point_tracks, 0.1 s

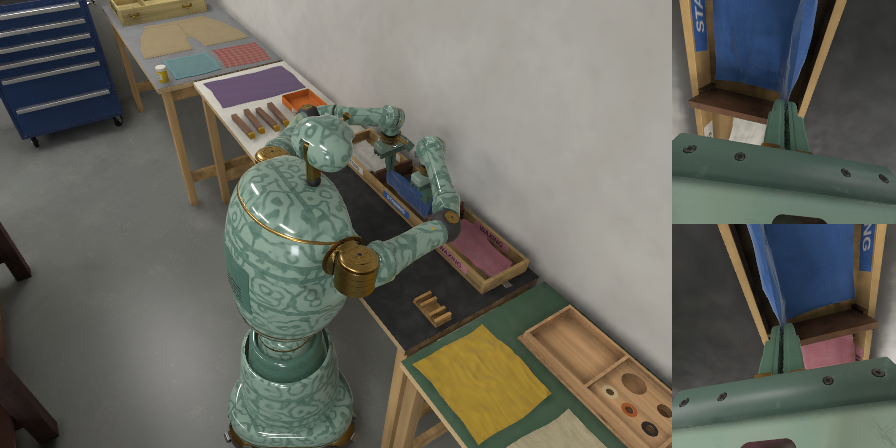R 306 -84 1622, 6 70 71, 86 -40 32, 2. L 197 -207 1751, 6 71 70, -86 40 -32, 3. Base. Camera 1155, 1 -73 -68
0: (428.2, 170.3, 1.537)
1: (423.0, 199.4, 1.618)
2: (428.3, 196.8, 1.625)
10: (389.7, 138.8, 1.667)
11: (386.5, 167.3, 1.748)
12: (391.6, 165.1, 1.755)
base: (0.000, 0.000, 0.000)

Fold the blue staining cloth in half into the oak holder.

0: (431.7, 171.5, 1.549)
1: (427.3, 200.2, 1.631)
2: (432.9, 197.3, 1.638)
10: (393.0, 140.2, 1.681)
11: (390.3, 168.0, 1.764)
12: (395.8, 165.3, 1.771)
